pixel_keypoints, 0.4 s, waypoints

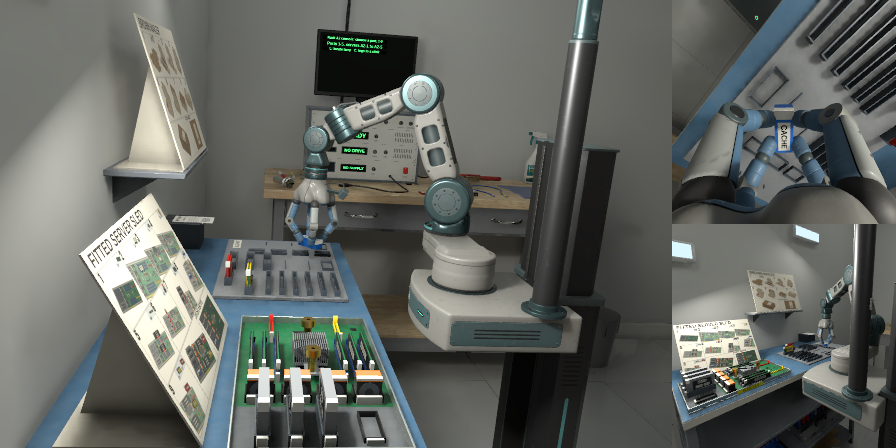R -67 36 1623, -9 98 20, -99 -7 -12, 33, tips 0 -26 156, 25 0 157, 0 26 156, -26 0 157. Base. Camera 486, 7 -97 -22

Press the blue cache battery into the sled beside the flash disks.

R485466408489540407473538412t500522488i464500478m500467480r533500479 B500500500
